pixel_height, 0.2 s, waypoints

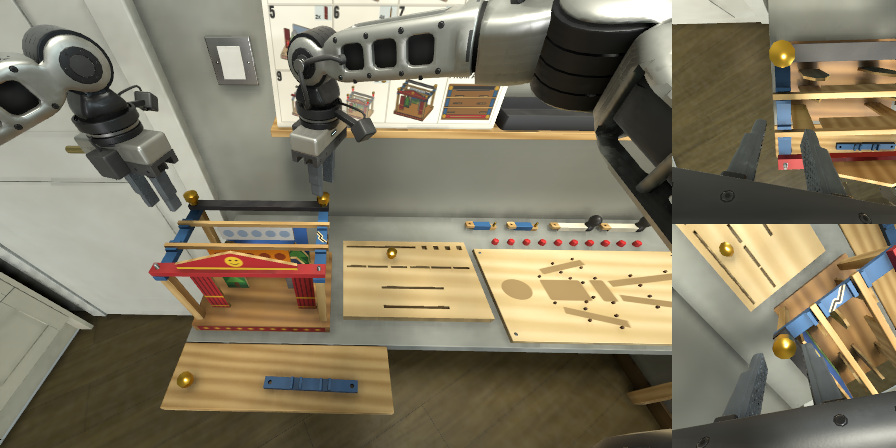R -25 310 398, 1 100 -1, -43 0 -90, 36. L -297 297 331, 1 100 -1, 96 -1 -27, 36. Base. Head -7 47. Camera 591, 0 73 68, 100 0 0

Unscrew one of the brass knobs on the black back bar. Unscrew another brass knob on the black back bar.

R322183277500502500500 L175183290501514501500 B500500500
